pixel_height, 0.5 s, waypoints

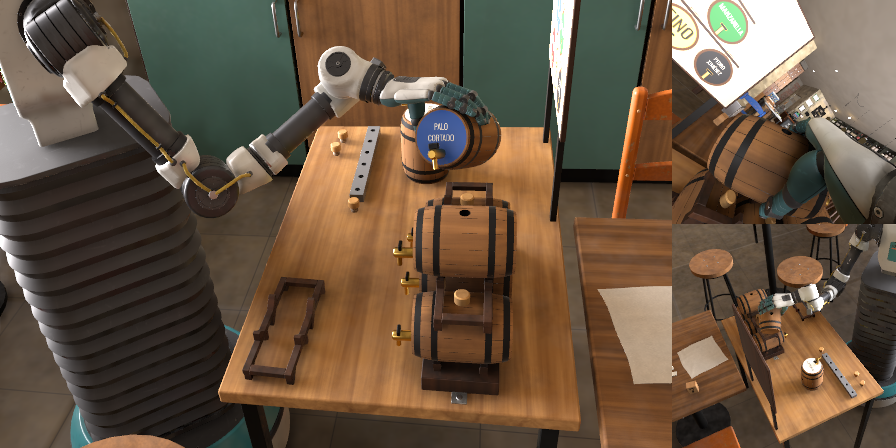R 141 641 1073, 50 77 -40, 79 -59 -15, 96, tips 15 -13 122, 22 106 124, 4 105 126, -12 105 122, -27 105 101. Base. Camera 918, -6 60 79, 100 10 0

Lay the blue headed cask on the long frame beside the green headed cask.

R457137282518541489493t497553498i498461504m500476500r501486502l500498501 B500500500
